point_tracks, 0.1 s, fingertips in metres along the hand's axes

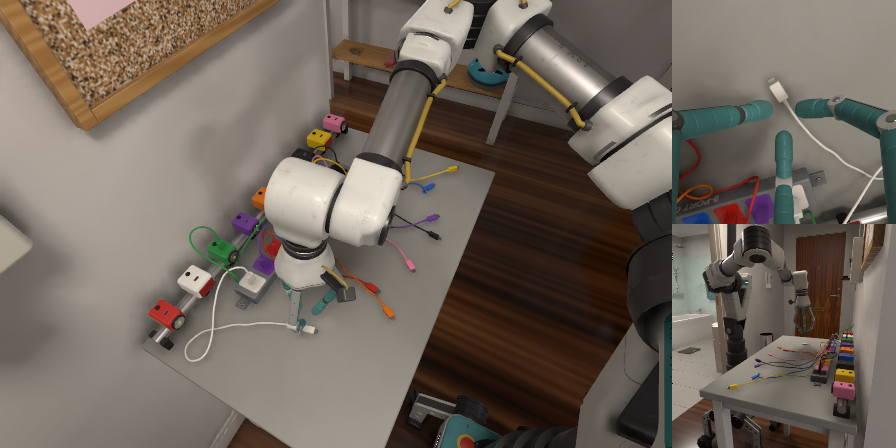R -54 155 644, -6 64 77, -97 16 -21, 22, tips 0 -17 199, 15 9 199, -15 9 200. Base. Camera 681, -4 -62 -79
0: (304.0, 275.0, 0.552)
1: (315.9, 308.8, 0.648)
2: (292.4, 313.8, 0.639)
3 thumb: (0.000, -0.017, 0.199)
4 index: (0.015, 0.009, 0.199)
5 middle: (-0.015, 0.009, 0.200)
base: (0.000, 0.000, 0.000)

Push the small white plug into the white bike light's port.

0: (301.3, 276.6, 0.557)
1: (314.4, 308.6, 0.655)
2: (292.7, 318.0, 0.642)
3 thumb: (0.000, -0.018, 0.199)
4 index: (0.015, 0.009, 0.200)
